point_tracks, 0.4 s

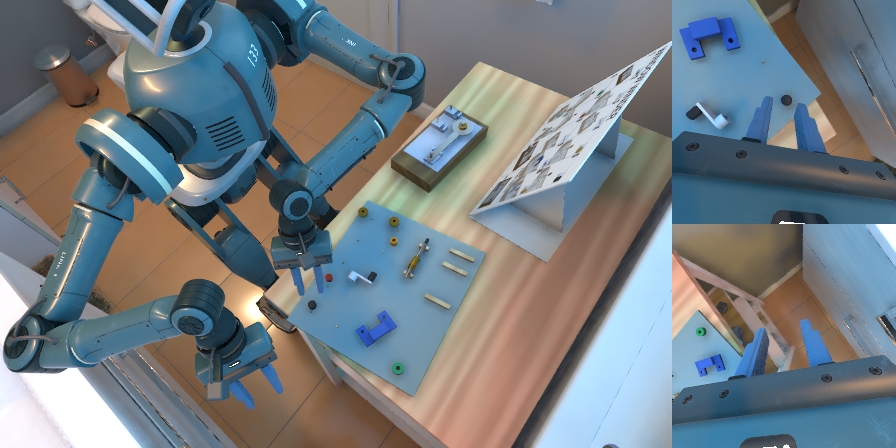R -120 275 714, 33 77 54, -89 45 -10, 41. L -51 127 884, 14 82 56, -99 13 6, 28. Base. Camera 894, -12 -50 -86
0: (227.4, 345.9, 0.648)
1: (278.4, 382.4, 0.717)
2: (244.8, 400.5, 0.711)
10: (298.7, 238.8, 0.817)
11: (297.8, 287.5, 0.886)
12: (321.4, 284.7, 0.883)
base: (0.000, 0.000, 0.000)

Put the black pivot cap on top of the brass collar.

0: (227.5, 345.7, 0.648)
1: (278.6, 382.2, 0.716)
2: (245.0, 400.3, 0.711)
10: (295.8, 251.0, 0.832)
11: (296.5, 298.5, 0.900)
12: (319.6, 294.5, 0.898)
